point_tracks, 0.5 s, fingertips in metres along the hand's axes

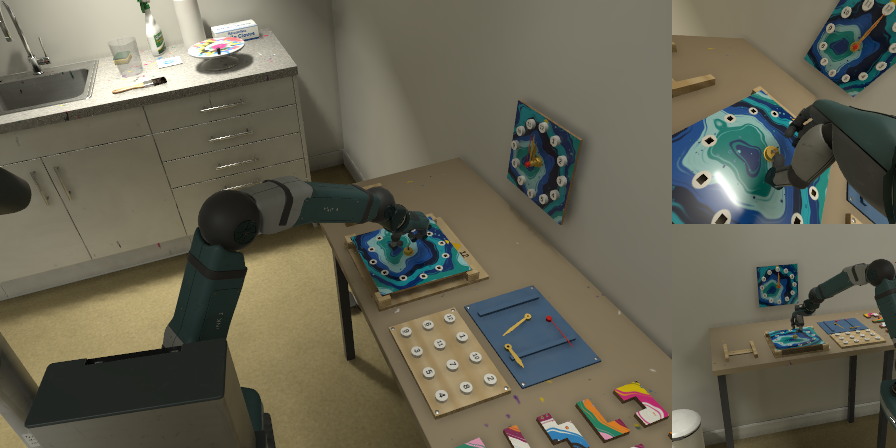R 180 49 1252, 0 66 75, 89 -34 30, 19, tips 17 23 106, 17 71 107, 6 43 74. Base. Camera 872, -9 -79 -61
0: (413.1, 209.5, 1.163)
1: (400.8, 245.4, 1.246)
2: (414.2, 239.9, 1.258)
3 thumb: (0.017, 0.023, 0.106)
4 index: (0.017, 0.071, 0.107)
5 middle: (0.006, 0.043, 0.074)
base: (0.000, 0.000, 0.000)

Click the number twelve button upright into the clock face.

0: (417.0, 213.5, 1.132)
1: (406.2, 253.6, 1.207)
2: (419.3, 247.4, 1.221)
3 thumb: (0.017, 0.023, 0.107)
5 middle: (0.006, 0.044, 0.074)
